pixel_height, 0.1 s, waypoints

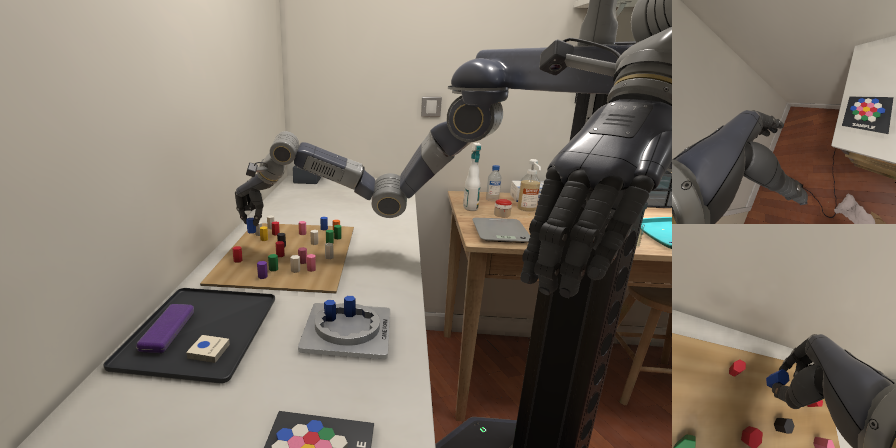R -239 414 1168, 0 100 0, -88 0 48, 8, tips 15 30 124, 16 62 126, 6 44 68, -9 40 59, -21 40 54. L 213 168 375, 0 100 0, 79 0 62, 96, tips 15 12 123, 21 -106 124, 4 -106 125, -13 -107 122, -28 -104 102. Base. Camera 522, 0 34 94, 100 1 0

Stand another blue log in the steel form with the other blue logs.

R253221111500494500492t501512497i502489496m500500498r500500498l500500499 L571254353500500500500 B500500501
